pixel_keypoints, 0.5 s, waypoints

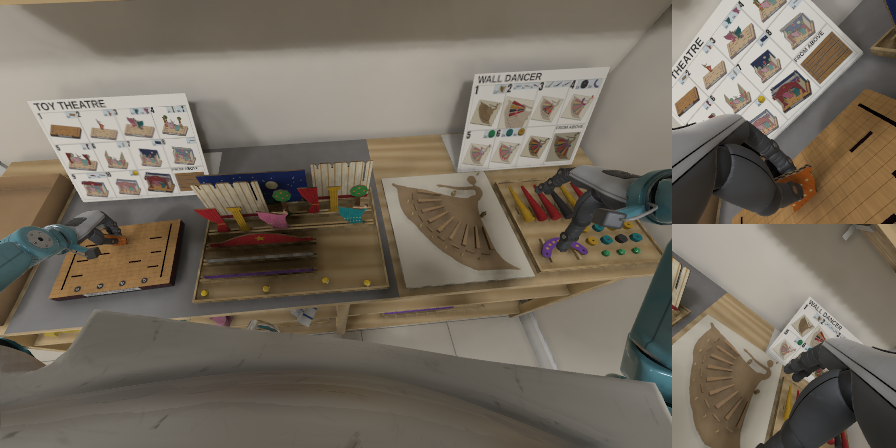R 381 -16 468, 0 51 86, 12 -86 50, 96, tips 15 -12 123, 21 106 124, 4 106 125. L -605 36 729, -7 43 90, 14 90 -42, 1, tips 16 -38 124, 22 -54 126, 4 -55 125. Base. Head 7 60. Camera 1469, 0 -51 -86

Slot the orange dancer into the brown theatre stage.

R776415500 L229476445267518450270500457t500505500i501493500m500494500 B500500500
